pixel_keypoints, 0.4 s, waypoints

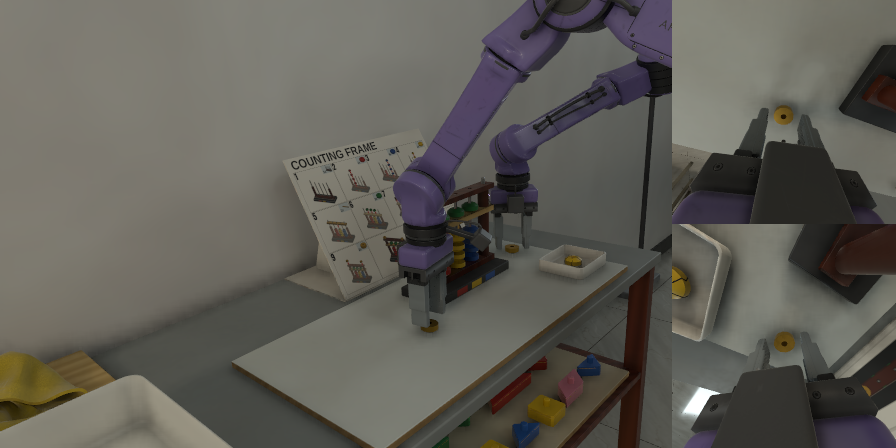R 383 39 1243, 8 95 29, -99 4 14, 46. L 151 143 933, 8 95 29, 60 -28 75, 44. Base. Camera 466, -8 -95 -29

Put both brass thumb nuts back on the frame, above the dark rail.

R674450502689529502658531502 L588541505600632505582656506 B500500500
